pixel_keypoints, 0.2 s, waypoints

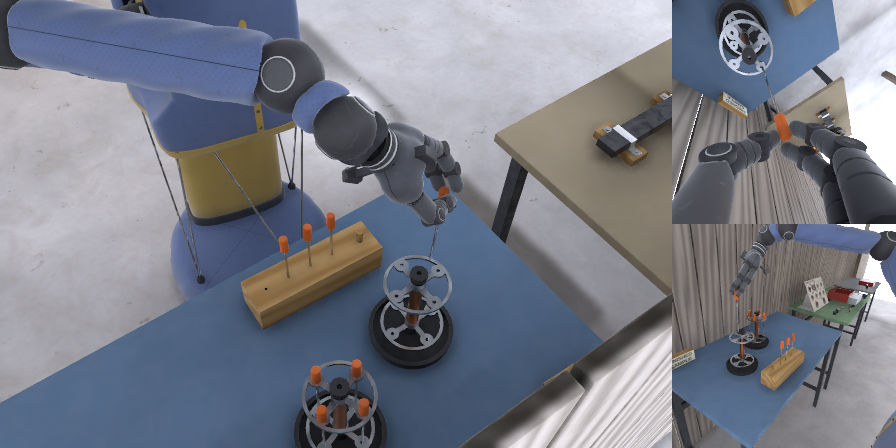R 164 -50 1035, 58 25 77, 0 -95 30, 4, tips 0 -15 177, 15 15 179, -15 6 176. Base. Camera 1214, -1 -60 -80

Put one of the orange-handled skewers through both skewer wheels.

R577430515616472514614454513t500504498i500493497m500500500 B500500500
